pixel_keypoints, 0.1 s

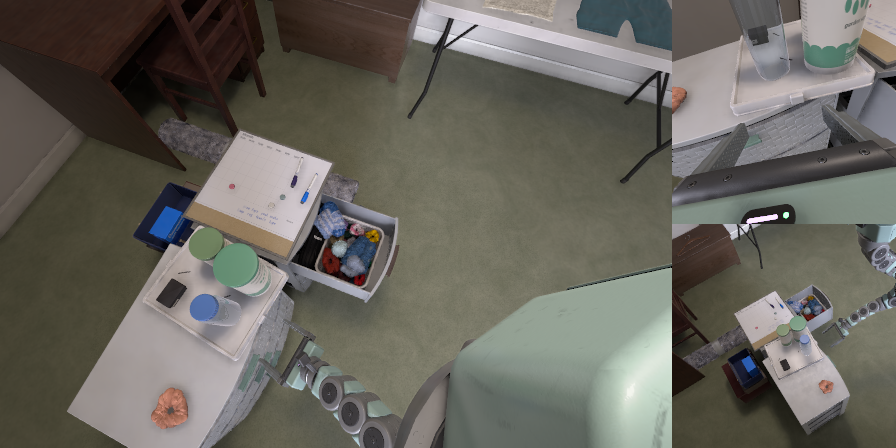R -171 337 854, -72 -19 67, 50 -81 31, 110. Base. Camera 1174, 0 -36 -93

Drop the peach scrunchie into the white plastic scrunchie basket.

R455729478415737474437667479 B500500500
